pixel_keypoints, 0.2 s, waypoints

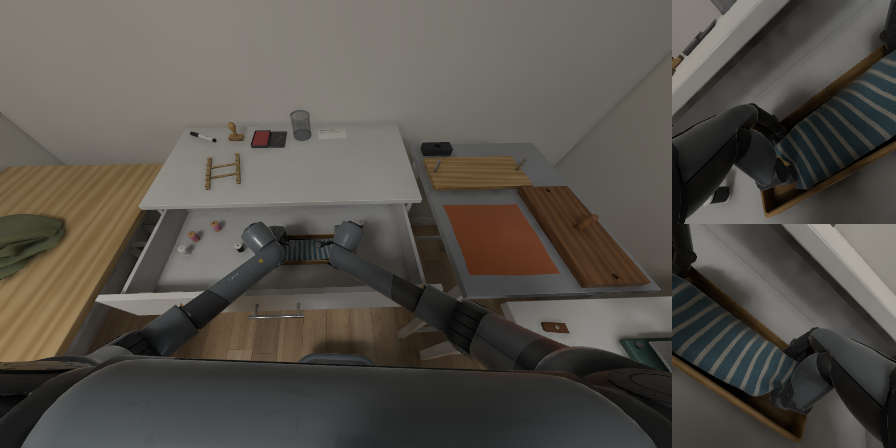R 17 84 838, 1 67 75, -6 -74 67, 37, tips 17 20 124, 26 73 124, 6 73 124, -13 40 66. L -203 89 834, 0 67 74, 5 74 -67, 37, tips 17 -20 124, 26 -74 125, 6 -75 125, -13 -41 66. Base. Head 2 55. Camera 1463, 0 -57 -82

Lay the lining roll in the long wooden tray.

R504500494505543492503521500t500496500i500504500m500504500r500500500 L437501493443544492445522500t500504500i500497500m500495500r500500500 B500500500
